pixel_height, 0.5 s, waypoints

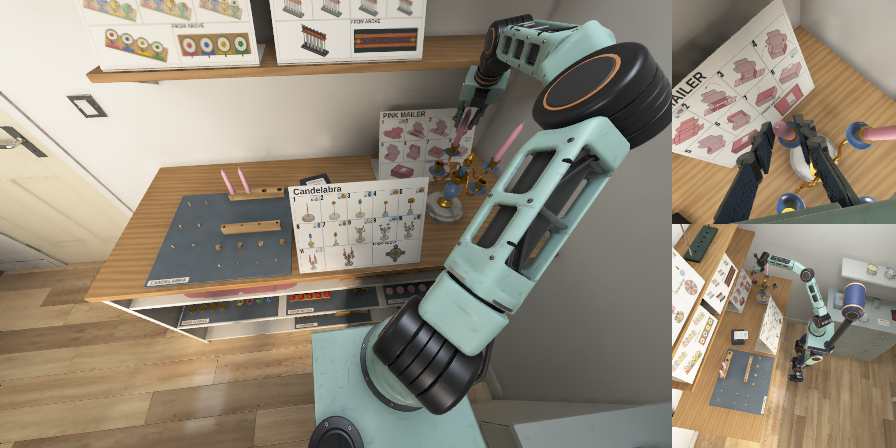R 431 389 723, 23 89 41, 91 -4 -42, 31. Base. Head -7 53. Camera 716, 0 80 60, 100 0 0

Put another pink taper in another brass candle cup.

R452121347500494501508
